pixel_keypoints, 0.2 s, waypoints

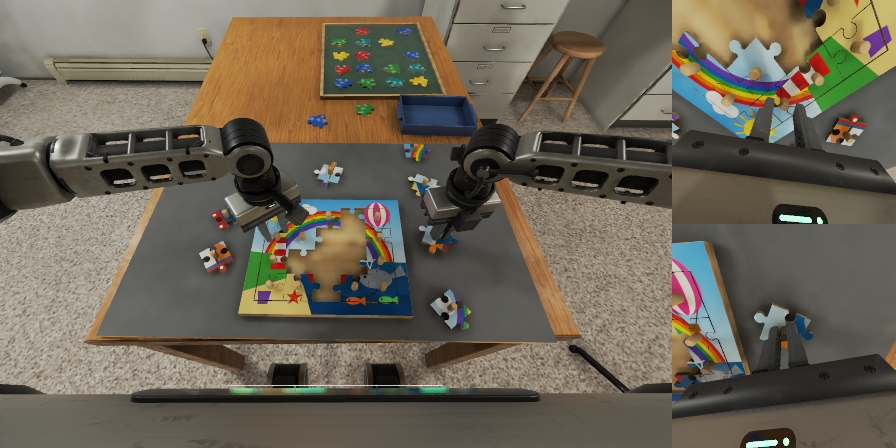R 209 17 546, 0 54 84, 99 -13 9, 10. L -120 13 539, 0 54 84, -81 49 -32, 26. Base. Head 0 57. Camera 514, 0 -54 -84

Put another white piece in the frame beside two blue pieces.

R624446459595507468605506466 L429434492432506491452487495 B500500500
